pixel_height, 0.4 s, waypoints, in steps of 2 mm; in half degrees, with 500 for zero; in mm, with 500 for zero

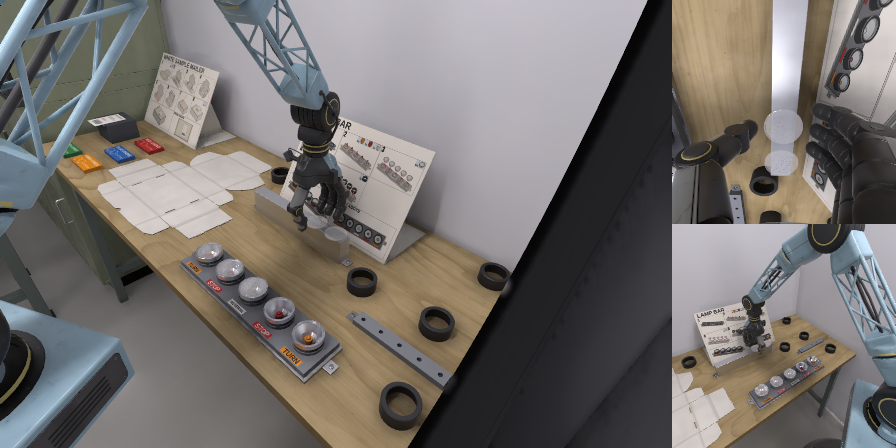R -29 546 805, 1 100 1, 68 -2 73, 70, tips 0 -48 176, 30 45 178, 0 45 178, -30 44 178. Camera 1487, 2 58 82, 100 -4 0

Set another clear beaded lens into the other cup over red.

R315217467500500500486t500507500i500493500m500493500r500493500
